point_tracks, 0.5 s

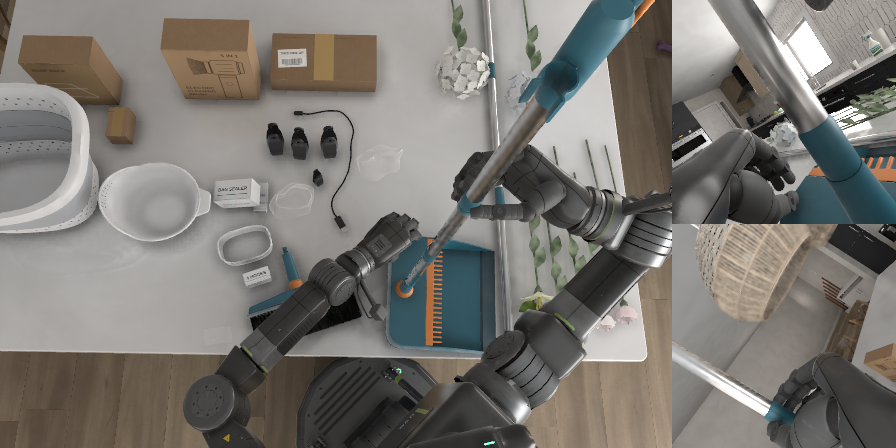R 153 -31 616, -91 30 -28, -37 -90 22, 14, tips 15 30 124, 21 59 125, 5 58 125, -13 59 121, -28 55 109. L 158 33 1184, 48 -8 87, -60 69 40, 7, tips 15 -37 124, 21 -58 126, 3 -59 125, -13 -59 122, -27 -61 109. Camera 2171, 1 -28 -96
0: (559.4, 165.3, 0.650)
1: (479.7, 208.9, 0.613)
2: (466.6, 181.4, 0.620)
3: (0.015, 0.030, 0.124)
4: (0.021, 0.059, 0.125)
5: (0.005, 0.058, 0.125)
6: (-0.013, 0.059, 0.121)
7: (-0.028, 0.055, 0.109)
10: (386.8, 244.9, 1.079)
11: (405.2, 242.5, 1.189)
12: (413.4, 234.0, 1.178)
13: (0.015, -0.037, 0.124)
14: (0.021, -0.058, 0.126)
15: (0.003, -0.059, 0.125)
16: (-0.013, -0.059, 0.122)
17: (-0.027, -0.061, 0.109)

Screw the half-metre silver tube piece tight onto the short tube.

0: (566.5, 178.0, 0.646)
1: (477.5, 204.5, 0.613)
2: (471.9, 187.3, 0.618)
3: (0.018, 0.063, 0.110)
4: (0.020, 0.040, 0.117)
5: (0.005, 0.048, 0.120)
6: (-0.012, 0.056, 0.120)
7: (-0.027, 0.054, 0.108)
10: (387.0, 245.3, 1.082)
11: (404.0, 244.3, 1.194)
12: (414.9, 233.0, 1.180)
13: (0.014, -0.028, 0.126)
14: (0.022, -0.058, 0.125)
16: (-0.013, -0.058, 0.122)
